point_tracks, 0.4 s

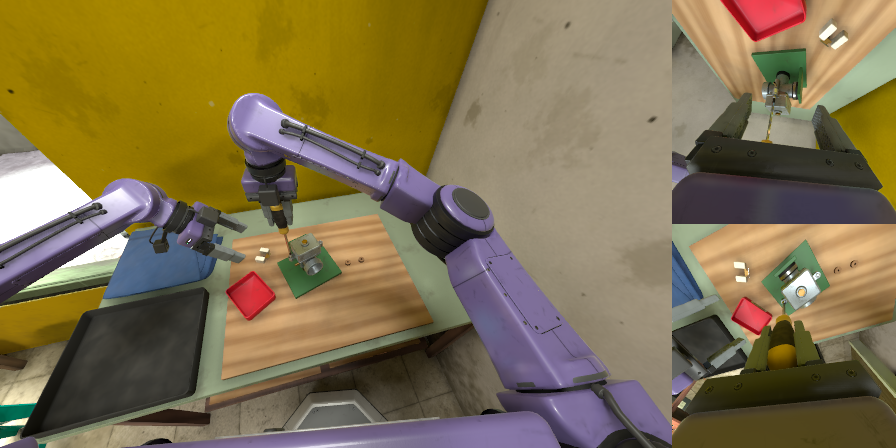R -125 -14 505, 0 67 74, 100 -6 5, 30. L -241 44 557, 63 41 66, -21 -72 66, 85. Base. Camera 640, 0 -67 -74
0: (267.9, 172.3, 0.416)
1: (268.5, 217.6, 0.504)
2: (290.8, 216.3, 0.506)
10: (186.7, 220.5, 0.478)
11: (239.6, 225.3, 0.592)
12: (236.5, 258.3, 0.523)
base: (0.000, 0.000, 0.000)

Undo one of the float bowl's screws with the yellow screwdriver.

0: (268.3, 172.3, 0.418)
1: (277.5, 219.9, 0.500)
2: (282.3, 214.1, 0.513)
10: (186.8, 220.5, 0.479)
11: (239.6, 225.4, 0.592)
12: (236.5, 258.3, 0.523)
